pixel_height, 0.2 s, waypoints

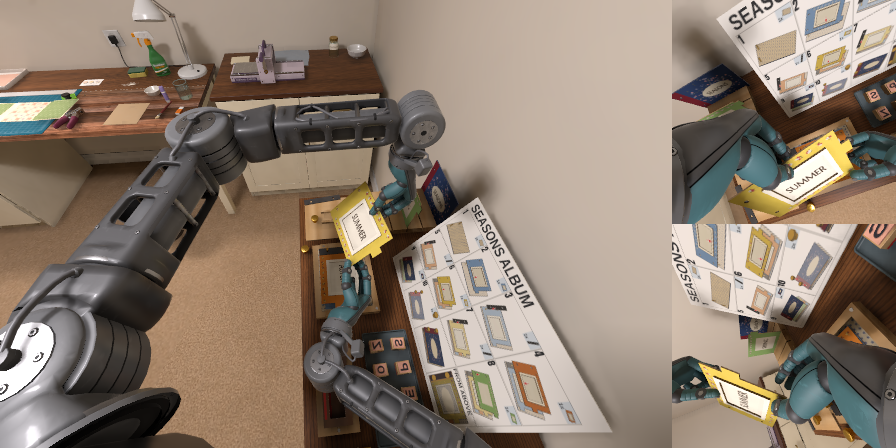R 41 554 274, -9 -34 94, 65 69 31, 21, tips 14 29 124, 24 64 125, 6 65 125, -10 40 66. L 92 466 365, -65 74 -17, -72 -67 -20, 0, tips 15 -41 123, 23 -52 125, 5 -52 124, -10 -43 56. Base. Head 48 55. Camera 684, 0 82 58, 100 0 0

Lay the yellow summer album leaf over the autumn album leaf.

R352260133500500500501t500500500i500500500m500500500r500500500 L375211218t503468482i496516492m499516490r500500500 B500500500
